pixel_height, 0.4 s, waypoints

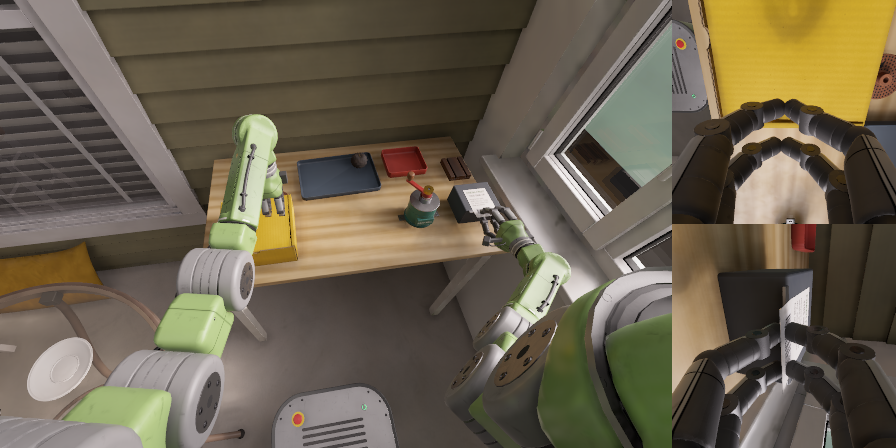R 474 733 539, -13 34 93, -5 -94 34, 0, tips 18 -6 146, 18 8 147, -18 8 147, -18 -6 147. L -170 648 497, 0 100 0, -14 0 99, 0, tips 18 7 146, 18 -6 146, -18 -9 146, -18 5 146. Base. Camera 812, 0 82 57, 100 0 0

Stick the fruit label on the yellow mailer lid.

R491205108494500499500t500506497i500490495m500490496r500511495 L274208163t500498499i500503498m500503498r500497499
